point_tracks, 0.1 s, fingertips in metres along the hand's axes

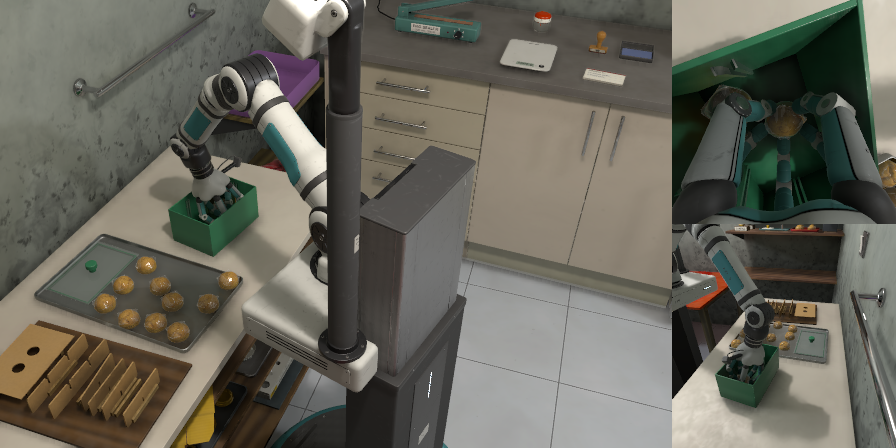R -304 -25 1950, 29 73 61, -23 68 -70, 41, tips 0 -28 147, 28 -9 147, 17 23 146, -17 23 147, -27 -9 147. Base. Camera 1223, 0 -79 -62
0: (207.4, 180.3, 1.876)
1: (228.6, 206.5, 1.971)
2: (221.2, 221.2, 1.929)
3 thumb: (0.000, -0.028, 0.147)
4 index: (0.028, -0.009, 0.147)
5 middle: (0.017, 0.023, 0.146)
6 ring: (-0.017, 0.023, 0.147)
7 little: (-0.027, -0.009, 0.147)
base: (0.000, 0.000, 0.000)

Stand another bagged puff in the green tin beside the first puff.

0: (207.4, 180.2, 1.876)
1: (228.7, 206.3, 1.972)
2: (221.1, 221.4, 1.928)
3 thumb: (0.000, -0.029, 0.147)
4 index: (0.029, -0.009, 0.146)
5 middle: (0.017, 0.024, 0.146)
6 ring: (-0.018, 0.024, 0.147)
7 little: (-0.028, -0.009, 0.147)
